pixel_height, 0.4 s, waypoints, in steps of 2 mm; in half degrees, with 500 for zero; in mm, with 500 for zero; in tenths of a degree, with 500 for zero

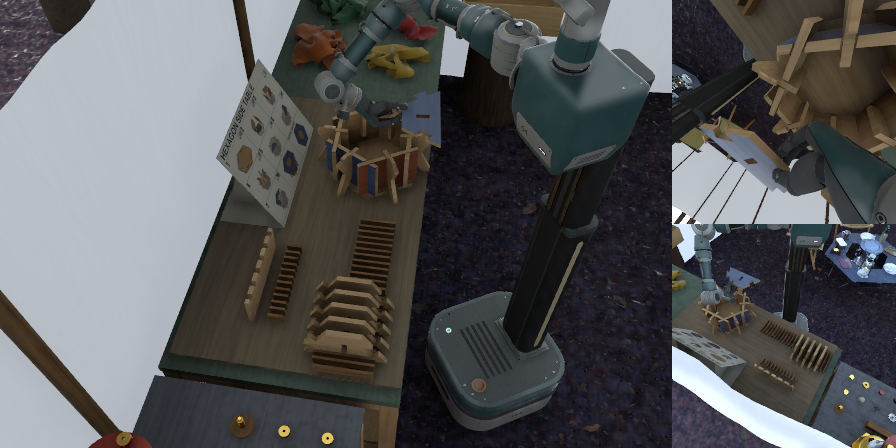R 143 1150 1326, 99 -6 9, 6 100 -2, 7, tips 16 35 125, 23 58 126, 7 56 125, -11 43 56, -22 42 51. Base. Camera 2191, -3 78 63, 100 4 0

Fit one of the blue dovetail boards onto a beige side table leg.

R404118491500510499493t499518493i499492497m499491496r500500500l500500500 B500500500
